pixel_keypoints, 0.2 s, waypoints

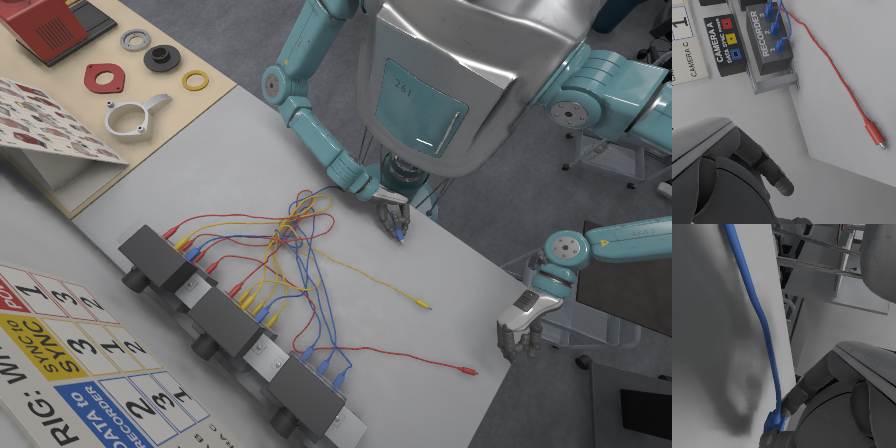R 163 23 838, 23 94 24, 95 -27 15, 1, tips 15 37 124, 16 60 125, 7 45 63. L 366 258 627, 22 95 21, 96 -25 14, 13, tips 15 -27 124, 15 -67 125, 6 -43 74. Base. Camera 809, 4 -37 -93

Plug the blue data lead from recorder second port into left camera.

R553441482560509483564508482t503522491i504477490m500500500 L678612500690691499677697501t500500500i500500500m500500499 B500500500
